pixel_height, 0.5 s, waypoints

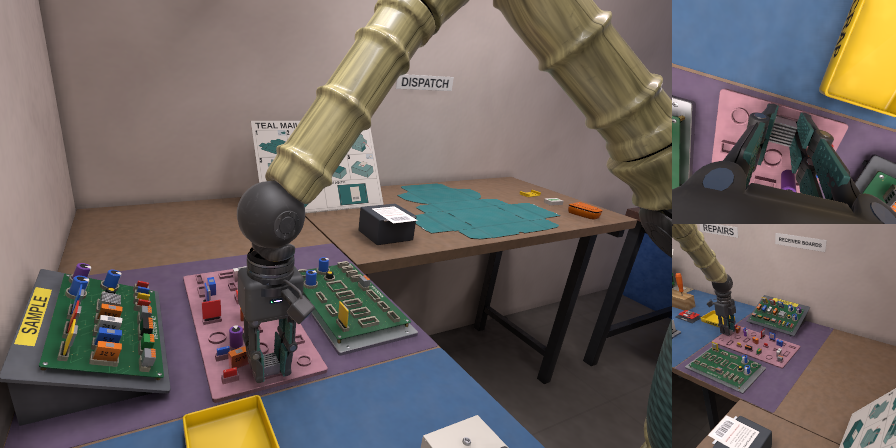R -73 421 503, -1 100 0, -91 -1 -42, 28. Base. Camera 448, 2 37 93, 100 -6 0

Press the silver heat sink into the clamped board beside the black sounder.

R268352037500499500472
